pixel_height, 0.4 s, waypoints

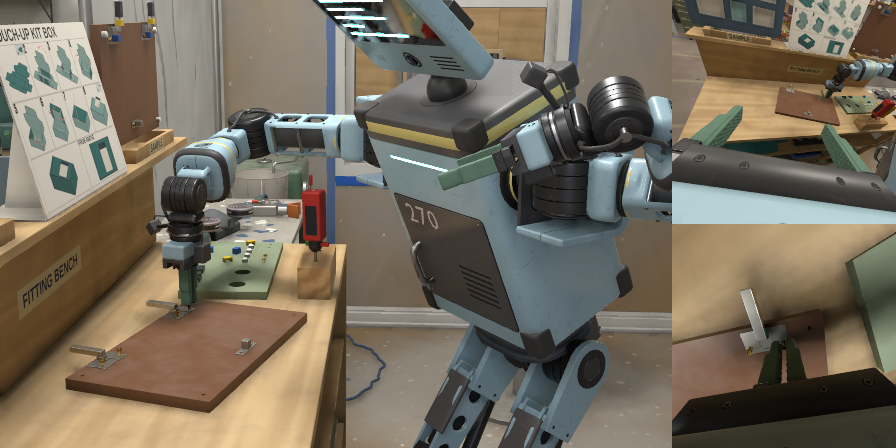R -292 555 1619, 0 100 0, 32 0 95, 8. L 159 203 1093, -87 39 30, 33 1 94, 110. Base. Camera 600, 0 24 97, 100 0 0

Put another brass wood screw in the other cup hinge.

R188299039500500500492 L458170397500500500500 B500500500
